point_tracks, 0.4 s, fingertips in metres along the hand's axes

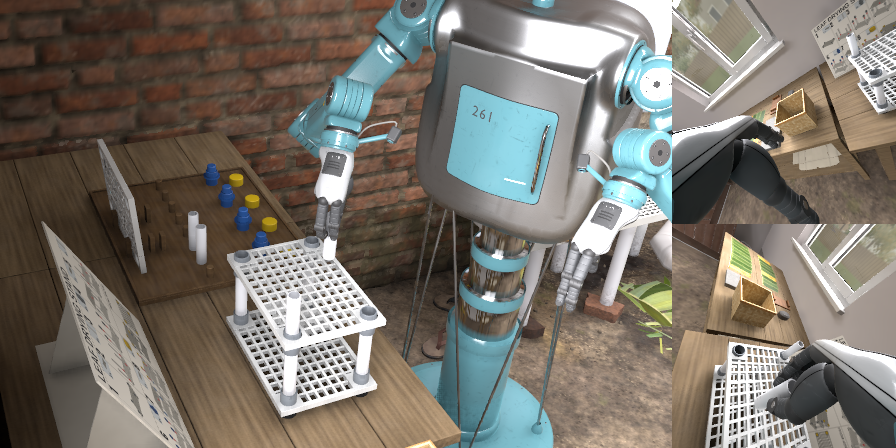R -6 8 1414, -6 81 58, -28 55 -79, 15, tips 15 29 124, 21 59 125, 4 58 125. L 377 91 1280, -7 85 53, 58 -40 71, 96, tips 15 12 123, 21 -106 124, 4 -106 125. Base. Camera 1037, 7 -85 -53
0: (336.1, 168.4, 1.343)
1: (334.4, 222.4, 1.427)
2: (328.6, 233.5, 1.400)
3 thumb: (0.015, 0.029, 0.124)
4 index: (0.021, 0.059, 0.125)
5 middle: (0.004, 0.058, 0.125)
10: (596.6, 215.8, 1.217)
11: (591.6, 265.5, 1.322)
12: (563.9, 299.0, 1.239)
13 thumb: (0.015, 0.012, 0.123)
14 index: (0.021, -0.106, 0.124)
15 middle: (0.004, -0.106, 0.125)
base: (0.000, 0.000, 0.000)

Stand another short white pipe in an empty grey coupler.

0: (376.6, 206.6, 1.283)
1: (369.8, 263.2, 1.361)
2: (368.9, 270.8, 1.344)
3 thumb: (0.016, 0.037, 0.122)
4 index: (0.021, 0.053, 0.123)
5 middle: (0.005, 0.057, 0.125)
10: (596.8, 215.9, 1.217)
11: (591.6, 265.5, 1.322)
12: (563.9, 299.1, 1.239)
